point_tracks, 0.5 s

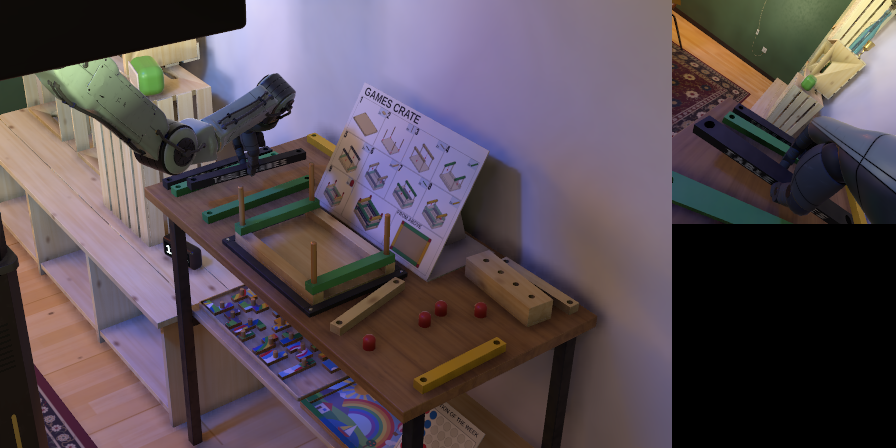R -208 -138 2549, 0 85 53, -48 -46 74, 9, tips 19 36 148, 21 75 150, 8 54 77, -13 51 68. Base. Camera 1289, 0 -85 -52
0: (244.3, 118.1, 2.485)
1: (249.1, 166.7, 2.538)
2: (243.9, 161.6, 2.559)
3: (0.019, 0.036, 0.148)
4: (0.021, 0.075, 0.150)
5: (0.008, 0.054, 0.077)
6: (-0.013, 0.051, 0.068)
base: (0.000, 0.000, 0.000)

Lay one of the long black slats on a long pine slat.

0: (247.3, 95.2, 2.406)
1: (249.8, 145.3, 2.461)
2: (248.7, 141.3, 2.478)
3: (0.022, 0.059, 0.141)
4: (0.025, 0.053, 0.142)
